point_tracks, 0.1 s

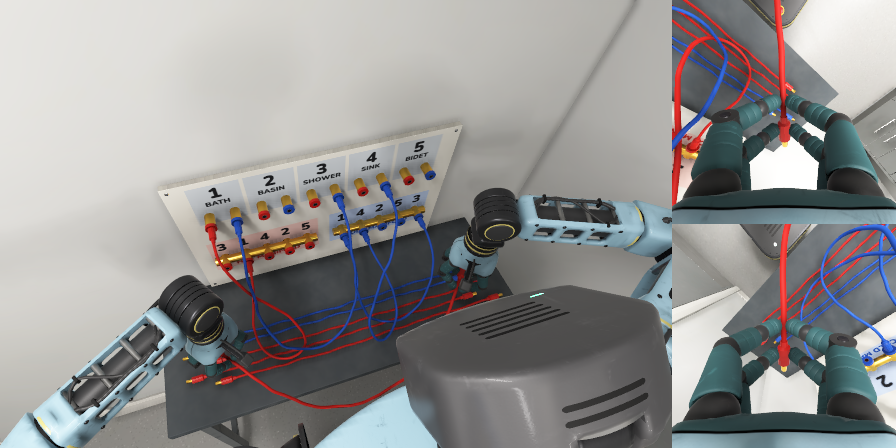R 257 113 803, 0 58 82, -91 -34 24, 3, tips 19 -9 129, 19 9 129, -19 12 129, -19 -12 129. L -214 247 734, -3 59 81, -55 66 -51, 3, tips 19 8 130, 19 -11 130, -19 -12 130, -19 12 130. Base. Camera 970, 1 -58 -82
0: (476.5, 247.2, 0.705)
1: (464.3, 279.7, 0.801)
2: (453.6, 275.6, 0.806)
3: (0.019, -0.009, 0.129)
4: (0.019, 0.009, 0.129)
5: (-0.019, 0.012, 0.129)
6: (-0.019, -0.012, 0.129)
10: (207.1, 330.3, 0.637)
11: (217.7, 358.6, 0.728)
12: (226.2, 348.6, 0.740)
13: (0.019, 0.008, 0.130)
14: (0.019, -0.011, 0.130)
15: (-0.019, -0.012, 0.130)
16: (-0.019, 0.012, 0.130)
base: (0.000, 0.000, 0.000)

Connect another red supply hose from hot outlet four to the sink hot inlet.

0: (467.6, 237.3, 0.693)
1: (455.4, 270.9, 0.789)
2: (445.5, 268.4, 0.792)
3: (0.019, 0.008, 0.119)
4: (0.019, -0.017, 0.111)
5: (-0.019, -0.017, 0.112)
6: (-0.019, 0.018, 0.111)
10: (236.9, 308.8, 0.640)
11: (241.2, 339.6, 0.730)
12: (249.8, 332.6, 0.740)
13: (0.019, -0.011, 0.119)
14: (0.019, 0.020, 0.111)
15: (-0.019, 0.019, 0.111)
16: (-0.019, -0.017, 0.112)
